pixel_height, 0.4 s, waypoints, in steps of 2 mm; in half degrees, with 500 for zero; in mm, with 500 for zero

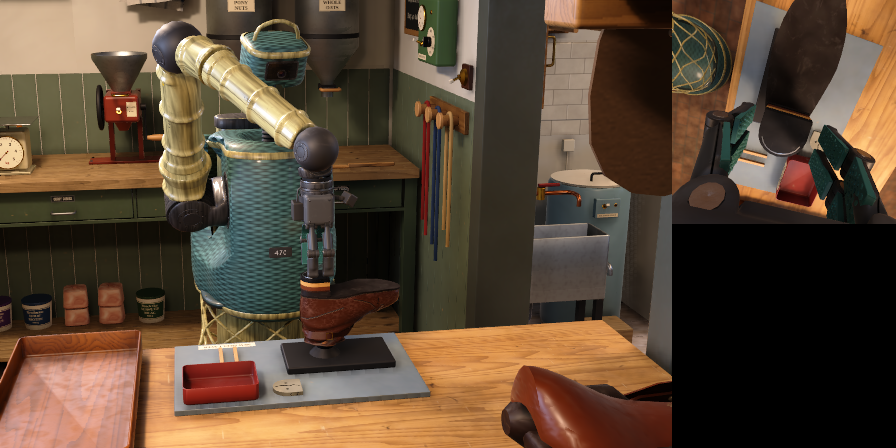R -37 549 1706, 0 100 0, 17 0 -98, 72. Camera 1629, 0 26 96, 100 0 0

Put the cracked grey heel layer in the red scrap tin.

R302266548
